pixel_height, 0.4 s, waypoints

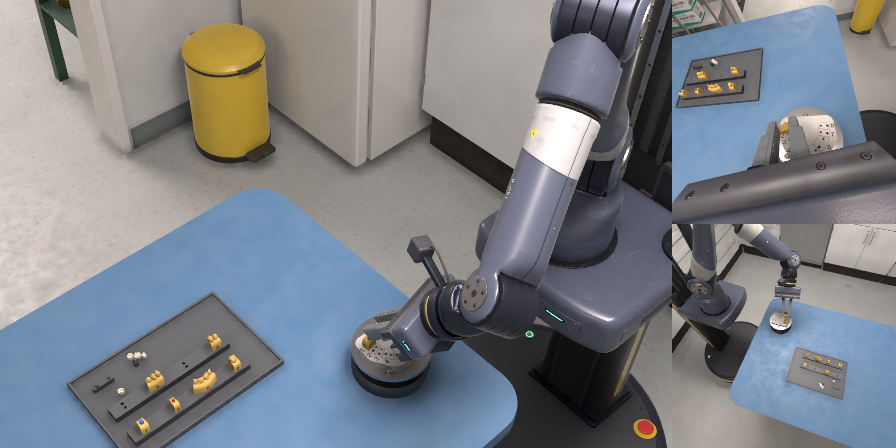R 58 950 740, -56 72 41, 59 0 81, 15. Base. Camera 1061, 0 72 70, 100 0 0

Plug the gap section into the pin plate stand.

R379331098500500500495 B500500500
